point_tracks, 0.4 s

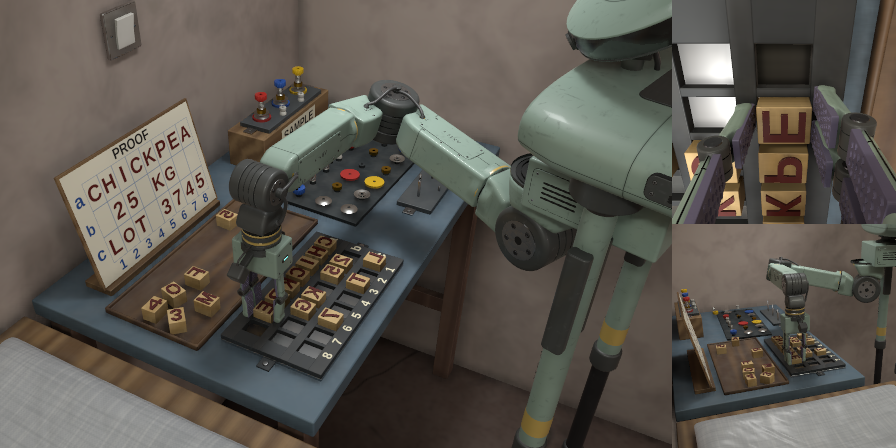R -121 142 1205, -2 81 58, -89 -28 36, 40. Base. Camera 852, 2 -82 -58
0: (261.6, 250.2, 1.135)
1: (279.6, 311.3, 1.194)
2: (249.7, 299.8, 1.216)
base: (0.000, 0.000, 0.000)

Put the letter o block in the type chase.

0: (258.3, 238.7, 1.123)
1: (276.6, 301.1, 1.182)
2: (246.6, 289.5, 1.204)
